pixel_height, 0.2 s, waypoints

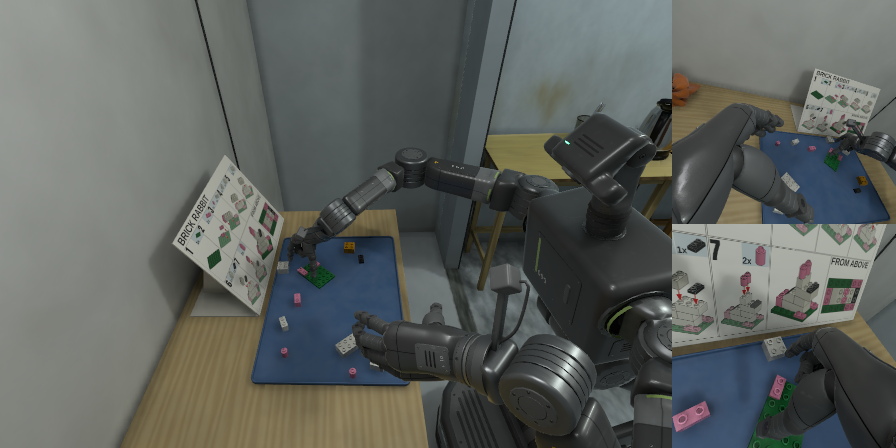R -141 738 748, -15 97 -20, -71 3 70, 60, tips 15 -5 124, 15 97 125, 6 44 74, -10 41 67, -21 39 60. L 68 453 345, -7 54 84, 99 -4 11, 96, tips 15 12 123, 21 -106 124, 4 -106 125, -13 -107 122, -28 -104 102. Camera 789, -4 62 78, 100 6 0

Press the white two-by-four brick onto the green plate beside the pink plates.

R312279055496506507471t500523500i500482500m500500500l500500500 L398314336
